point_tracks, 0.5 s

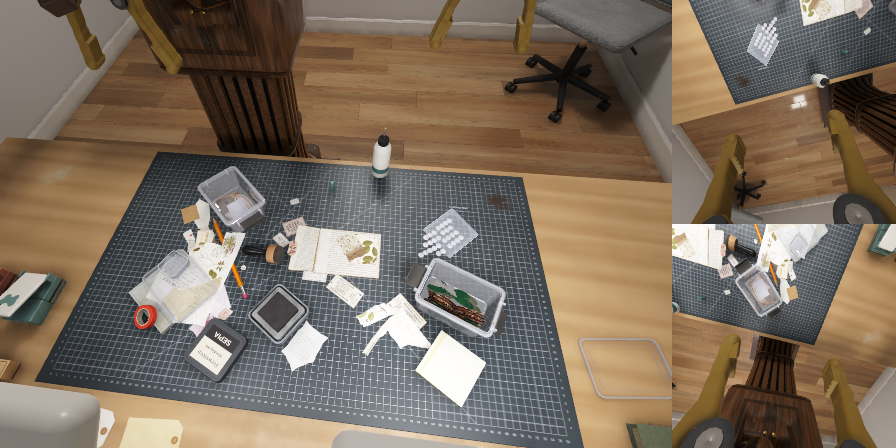R -280 -227 459, 2 53 85, -99 -9 8, 100. L 197 -256 461, 2 53 85, -99 -9 8, 100. Camera 550, -3 -53 -85
0: (71.5, -47.5, 0.357)
1: (173.6, 60.5, 0.454)
2: (91.5, 56.4, 0.464)
10: (515.9, -73.3, 0.359)
11: (433.6, 36.1, 0.466)
12: (522.7, 39.9, 0.456)

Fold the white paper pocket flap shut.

0: (71.1, -47.7, 0.357)
1: (173.3, 60.2, 0.455)
2: (91.2, 56.2, 0.464)
10: (470.8, -23.9, 0.373)
11: (412.2, 71.2, 0.479)
12: (475.0, 74.4, 0.472)
